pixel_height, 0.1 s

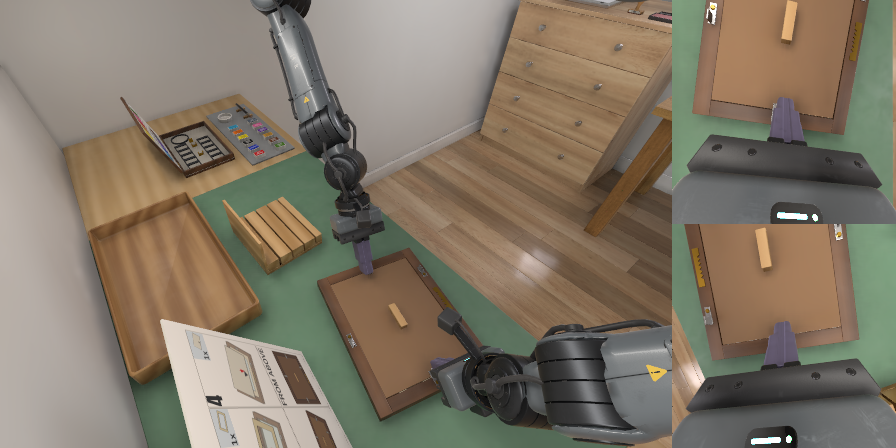R 48 578 438, 19 87 -45, -92 0 -39, 0. L 159 578 227, -19 87 46, 92 0 39, 0. Base. Camera 618, -2 72 70, 100 2 0

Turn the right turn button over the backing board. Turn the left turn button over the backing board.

R364265041500500500501 L440367041500500500500 B500500500
